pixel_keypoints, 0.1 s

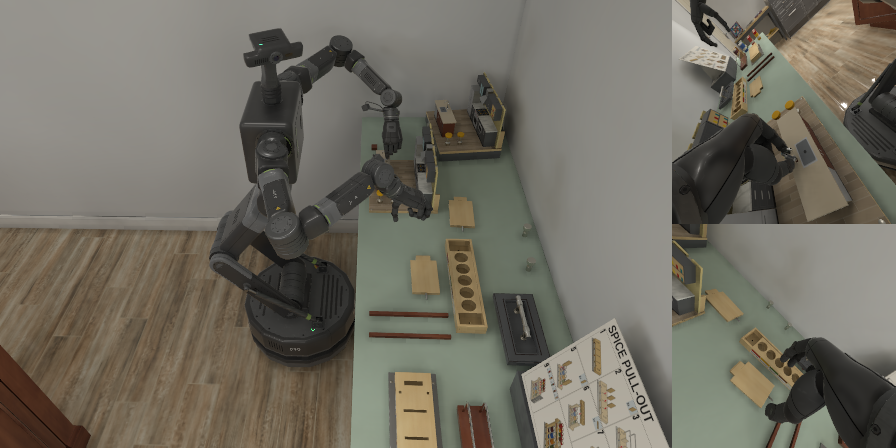R 224 -23 1528, 4 72 70, 99 -12 7, 67, tips 15 6 124, 24 88 125, 6 88 125, -10 40 66, -21 39 60. L 207 -278 2013, 4 74 67, 4 -67 74, 0, tips 15 -36 124, 16 -56 125, 6 -44 68, -10 -42 60, -22 -40 54. Base. Camera 2124, -3 -72 -69

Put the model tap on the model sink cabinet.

R574442500t500500500i500500500m500501500r500500499l500500500 L551359501t500496499i500505499m500500500r500500500l500500500 B500500500
